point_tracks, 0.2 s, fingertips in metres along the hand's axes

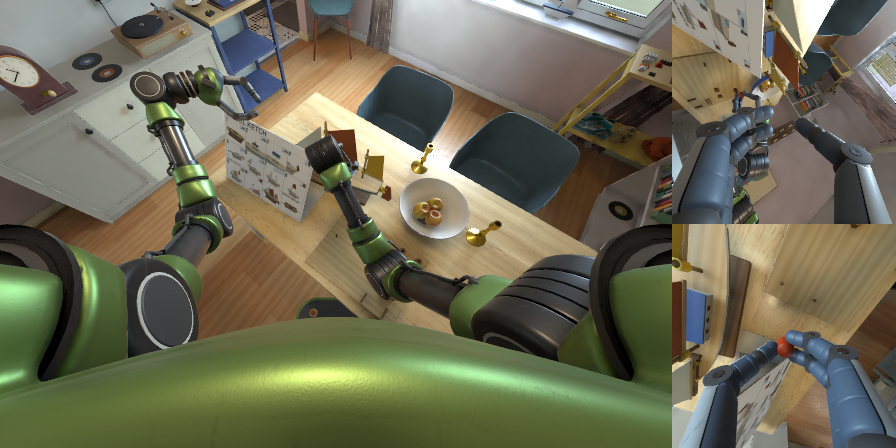R -12 -136 779, 4 43 90, -10 90 -43, 7, tips 0 -14 144, 12 10 146, -12 11 146. L -241 -347 658, 84 18 51, 32 -93 -19, 24, tips 0 21 145, 12 -20 146, -12 -19 146. Base. Head 0 66. Camera 1689, 0 -41 -91
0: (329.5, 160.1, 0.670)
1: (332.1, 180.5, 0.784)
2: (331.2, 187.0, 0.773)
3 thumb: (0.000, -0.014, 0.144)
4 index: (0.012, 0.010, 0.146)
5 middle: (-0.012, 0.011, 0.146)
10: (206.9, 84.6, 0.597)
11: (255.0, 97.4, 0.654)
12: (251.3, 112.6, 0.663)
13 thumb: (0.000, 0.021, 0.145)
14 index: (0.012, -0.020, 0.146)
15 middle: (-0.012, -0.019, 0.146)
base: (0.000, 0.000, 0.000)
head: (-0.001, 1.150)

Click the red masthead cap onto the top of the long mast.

0: (327.0, 134.4, 0.660)
1: (329.8, 160.2, 0.772)
2: (329.3, 164.7, 0.763)
3 thumb: (0.000, 0.002, 0.138)
4 index: (0.012, -0.002, 0.141)
5 middle: (-0.012, -0.002, 0.140)
